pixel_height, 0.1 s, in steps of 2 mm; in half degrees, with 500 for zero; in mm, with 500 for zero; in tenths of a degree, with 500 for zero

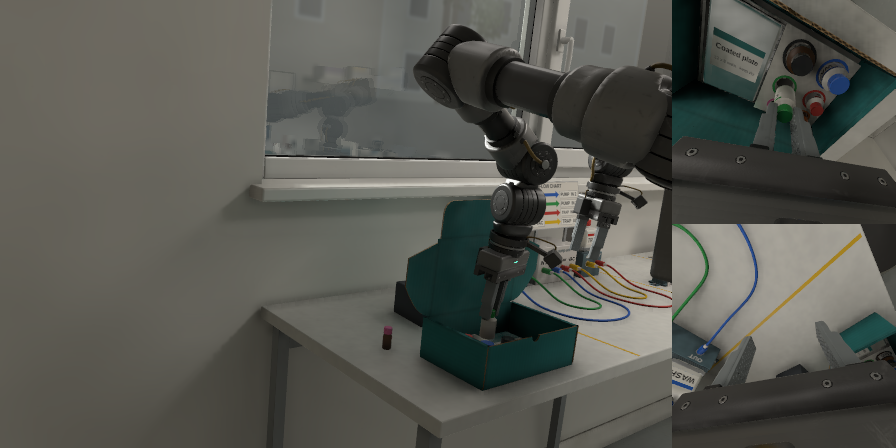R 583 266 1322, -15 99 -1, 9 0 -100, 75. L 315 345 1077, -10 99 9, -69 0 -73, 18. Base. Camera 1248, 1 18 98, 100 -7 0

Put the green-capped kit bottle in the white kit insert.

R583249491 L488313448500501500496 B500500500
